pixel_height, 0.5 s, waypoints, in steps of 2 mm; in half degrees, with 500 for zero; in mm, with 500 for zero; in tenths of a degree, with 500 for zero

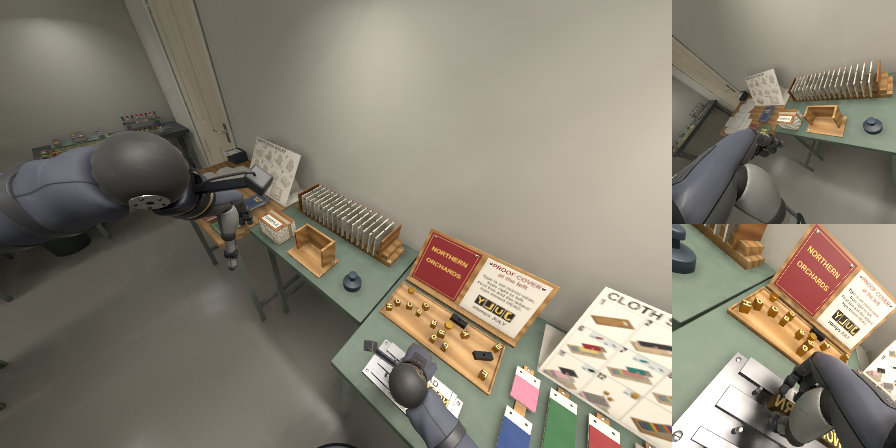R 201 721 221, 0 100 0, 68 0 74, 14, tips 15 26 124, 16 67 125, 6 43 71, -10 41 62, -22 40 55. L -182 297 307, 0 100 0, 10 0 -100, 96, tips 15 12 123, 21 -106 124, 4 -106 125, -13 -107 122, -28 -104 102. Base. Camera 1617, 0 65 76, 100 0 0

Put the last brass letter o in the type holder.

R407366454500500500501t500500500i500500500m500500503r500500503l500500503 L239238660 B501500500
